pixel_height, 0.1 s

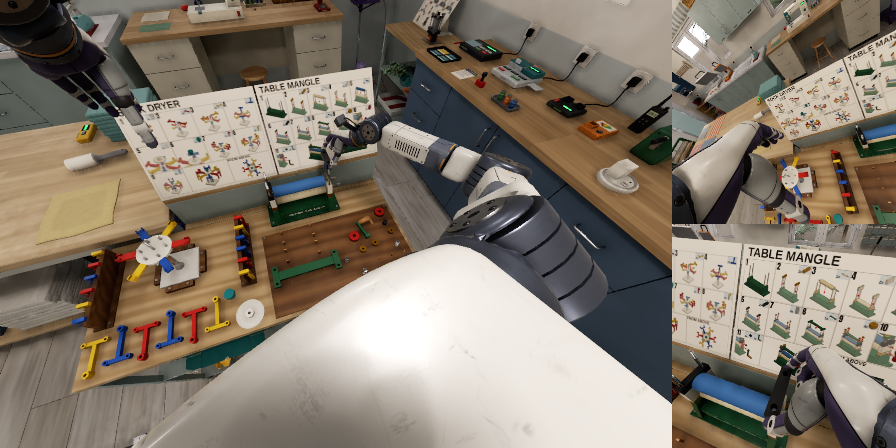R -32 538 625, -50 85 -17, -32 0 95, 49, tips 15 3 125, 15 89 126, 7 45 62, -10 43 56, -22 42 51. L -317 214 334, 0 100 0, 63 0 -78, 96, tips 15 12 123, 21 -106 124, 4 -106 125, -13 -107 122, -28 -104 102. Base. Head -39 57. Camera 783, 0 84 54, 100 0 0

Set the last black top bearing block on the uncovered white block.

R326158240500501500485t501514500i501486500m500500500r500499500l501499501 L139121568 B500500500 E500500
